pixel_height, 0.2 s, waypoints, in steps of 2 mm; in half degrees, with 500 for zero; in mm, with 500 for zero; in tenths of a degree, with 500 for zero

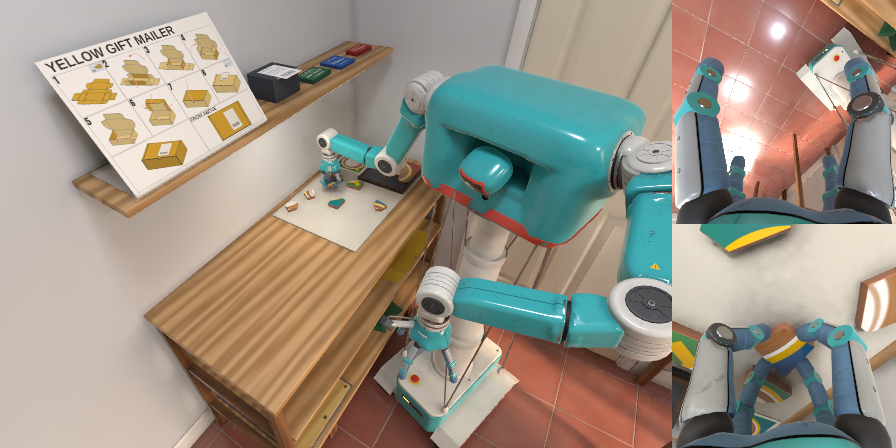R -66 936 1321, 0 100 0, -71 0 70, 38, tips 0 -26 122, 25 0 122, 0 25 123, -25 0 123. L 158 755 420, 0 100 0, -64 0 77, 126, tips 0 73 123, 73 0 123, 0 -73 123, -73 0 123. Base. Camera 1797, -3 66 75, 100 5 0

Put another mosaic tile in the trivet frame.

R353167443502502487486t500515494i478500490m500476489r522500490 L425352521 B500500500
